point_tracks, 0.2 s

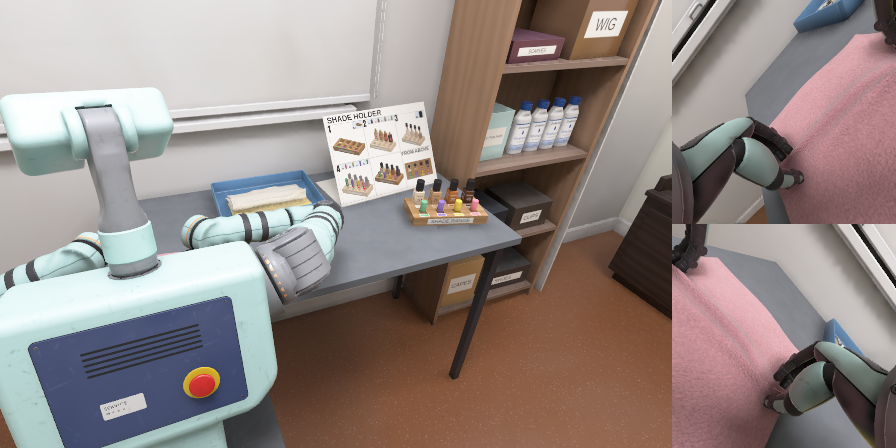R -341 119 1027, -4 82 57, -38 -54 75, 17, tips 13 20 105, 18 52 106, 4 49 106. L -524 152 966, -4 82 57, 38 54 -75, 23, tips 12 -21 106, 18 -57 106, 4 -56 106. Base. Camera 707, 4 -82 -56
0: (195.4, 231.3, 0.959)
1: (203.8, 273.6, 1.013)
2: (201.8, 264.5, 1.041)
3: (0.013, 0.020, 0.105)
4: (0.018, 0.052, 0.106)
5: (0.004, 0.049, 0.106)
10: (104.9, 246.6, 0.898)
11: (119.0, 291.4, 0.950)
12: (119.4, 279.8, 0.982)
13: (0.012, -0.021, 0.106)
14: (0.018, -0.057, 0.106)
15: (0.004, -0.056, 0.106)
base: (0.000, 0.000, 0.000)

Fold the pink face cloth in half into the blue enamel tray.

0: (195.6, 232.0, 0.961)
1: (203.5, 272.3, 1.020)
2: (202.4, 267.0, 1.037)
3: (0.013, 0.024, 0.105)
4: (0.018, 0.051, 0.106)
5: (0.003, 0.043, 0.105)
10: (105.1, 247.2, 0.899)
11: (119.2, 290.0, 0.956)
12: (119.5, 282.3, 0.978)
13: (0.013, -0.033, 0.103)
14: (0.017, -0.050, 0.105)
15: (0.004, -0.052, 0.105)
